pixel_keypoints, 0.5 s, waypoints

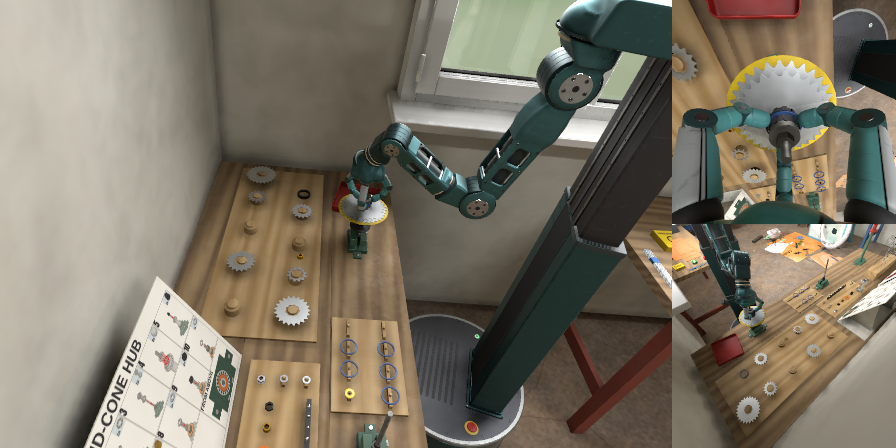R 81 -60 1223, -6 76 65, 72 48 -50, 36, tips 0 -26 136, 23 13 136, -23 13 136. Base. Camera 914, 11 -74 -66

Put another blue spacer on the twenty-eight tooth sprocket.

R531420508521467504532478510t500505498i489495494m512496493 B500500500
